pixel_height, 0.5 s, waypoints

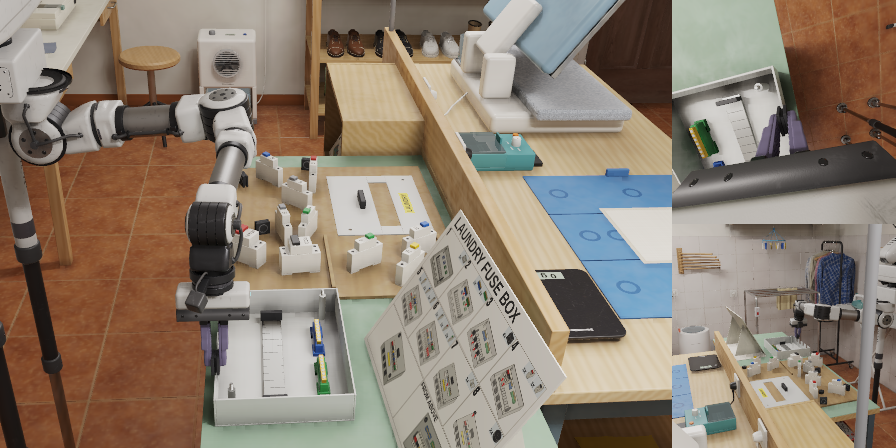R -161 801 952, 2 98 -20, -100 0 -9, 12. Base. Camera 881, 2 50 87, 100 -4 0

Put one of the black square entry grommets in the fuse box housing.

R214361073523500503488 B500500500
